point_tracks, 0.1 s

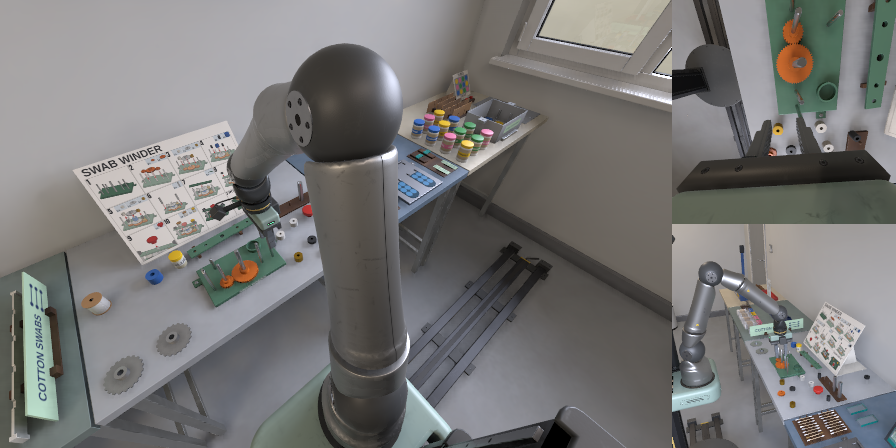R -181 38 709, 0 68 73, -63 -57 53, 34. Base. Camera 675, 0 -68 -73
0: (256.9, 204.3, 0.621)
1: (271.8, 243.8, 0.694)
2: (261.6, 231.5, 0.723)
base: (0.000, 0.000, 0.000)

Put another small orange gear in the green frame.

0: (280.1, 204.2, 0.645)
1: (292.2, 242.4, 0.718)
2: (281.5, 230.5, 0.747)
